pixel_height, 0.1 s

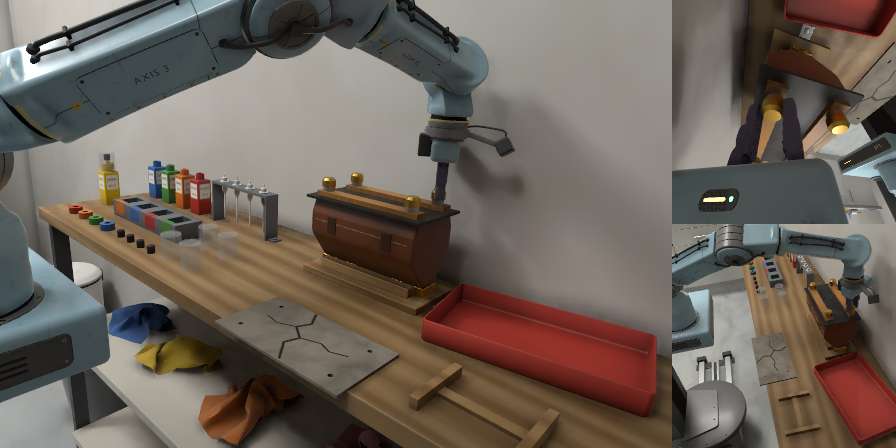R 183 163 772, 0 100 1, -21 1 -98, 24. Base. Camera 350, 1 28 96, 100 -5 0

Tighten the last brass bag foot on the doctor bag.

R436191186500548501476 B500500500
